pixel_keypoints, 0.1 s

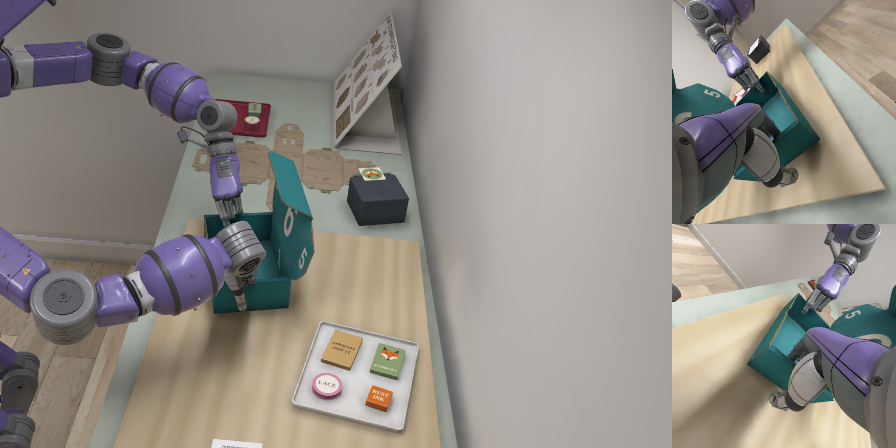R -185 139 1433, 6 81 59, -20 -57 80, 25, tips 15 19 124, 15 74 125, 6 44 74, -10 40 66. L -243 -15 1636, 4 77 63, -20 -61 77, 25, tips 15 -19 124, 15 -75 125, 6 -43 75, -10 -41 66. Base. Camera 1038, 10 -81 -58

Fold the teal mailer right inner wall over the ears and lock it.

R397535500405615504404600495t500499500i501489498m500500500r500501499 L384422502391482498391495505t500499500i500510498m500500500r500500500 B501497502
